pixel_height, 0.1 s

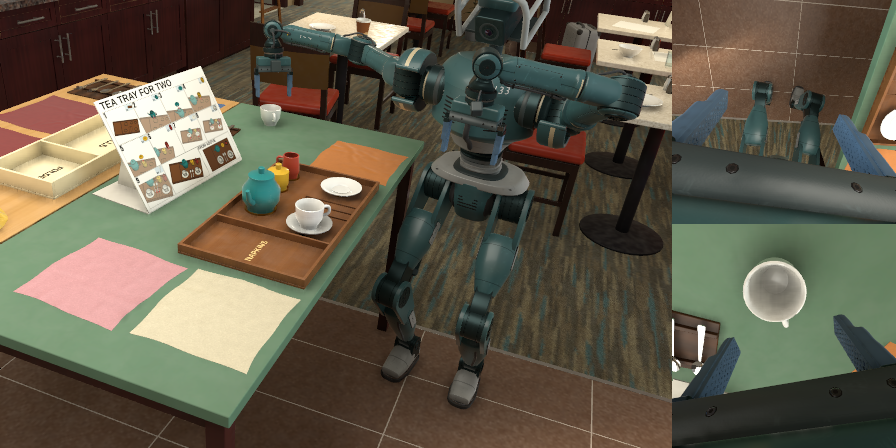R -158 689 2093, 5 99 -14, 95 0 30, 98. L 355 551 1353, 0 100 0, -87 0 49, 110. Base. Camera 810, 4 49 87, 100 -8 0

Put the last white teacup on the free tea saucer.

R270090119500498500500 L468151259 B500500500
